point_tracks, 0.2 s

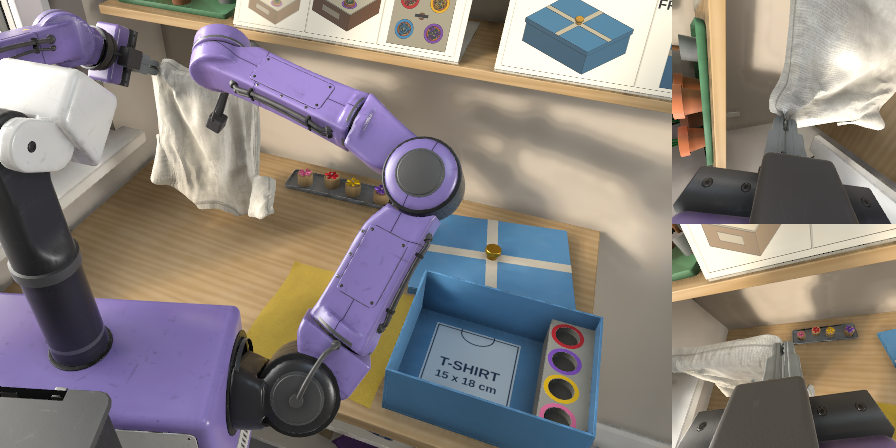R -132 -247 1037, 13 -9 99, 97 23 -11, 3. L -347 -291 1109, 33 -4 94, -22 97 12, 4. Base. Camera 841, 1 -77 -64
0: (238.2, 68.6, 0.918)
1: (252.1, 78.7, 1.038)
2: (264.7, 81.4, 1.036)
10: (102.5, 50.6, 0.996)
11: (146.3, 72.0, 1.111)
12: (148.7, 58.9, 1.108)
base: (0.000, 0.000, 0.000)

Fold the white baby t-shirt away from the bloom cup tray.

0: (243.2, 67.8, 0.932)
1: (256.0, 75.9, 1.052)
2: (269.8, 78.7, 1.049)
10: (109.1, 50.7, 1.011)
11: (152.0, 70.6, 1.126)
12: (154.3, 56.5, 1.122)
base: (0.000, 0.000, -0.001)
